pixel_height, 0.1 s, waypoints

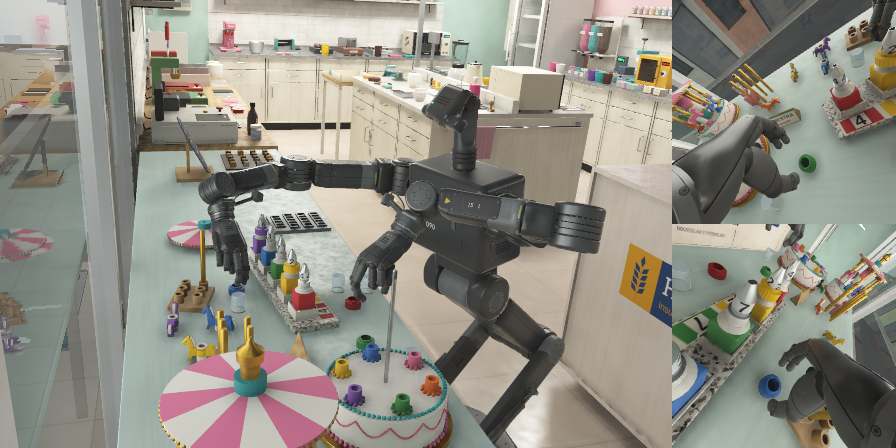R -216 673 1432, 0 100 0, 44 -1 -90, 53, tips 15 13 125, 24 80 126, 6 81 125, -10 40 66, -21 39 59. L 106 598 1218, -1 100 0, 85 1 53, 46, tips 15 -17 124, 24 -77 125, 6 -77 125, -10 -40 66, -22 -39 60. Base. Camera 724, 2 35 94, 100 -5 0

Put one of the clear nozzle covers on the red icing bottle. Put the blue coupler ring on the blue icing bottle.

R235273051500501500499t500501499i500500500m500500500r500500500l500501499 L392311102500499499501t500501500i500500500m500501500r500501500l500500500 B500500500
